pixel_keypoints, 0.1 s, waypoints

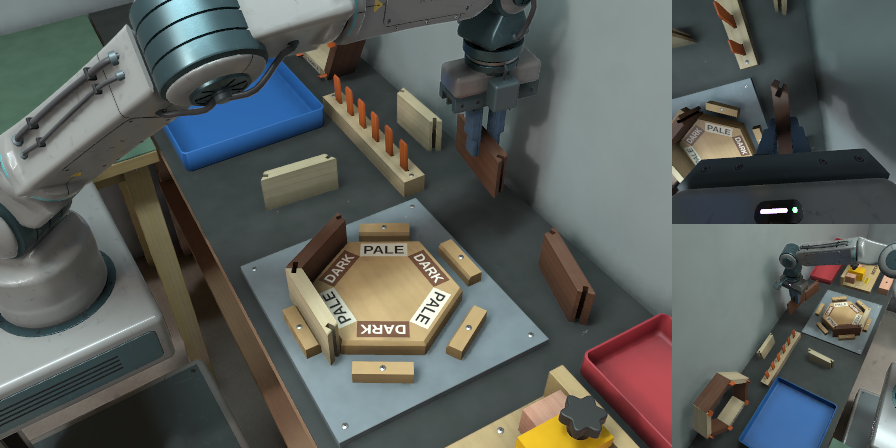R 194 -107 883, 7 73 68, 95 -25 18, 17. Camera 654, -7 -73 -68

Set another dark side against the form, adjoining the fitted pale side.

R650255484635380487649375484
